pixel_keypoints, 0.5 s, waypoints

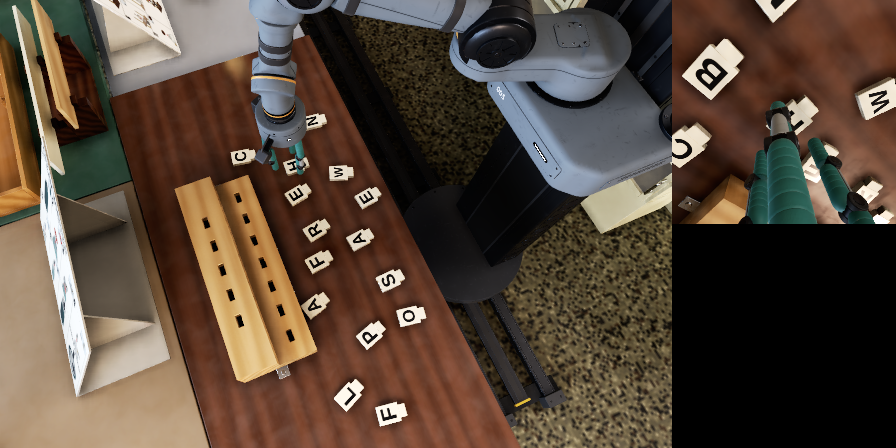R -111 -149 1108, 0 37 93, 94 -31 13, 54. Base. Camera 1013, 1 -37 -93

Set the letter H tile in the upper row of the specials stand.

R448371520 B500499500
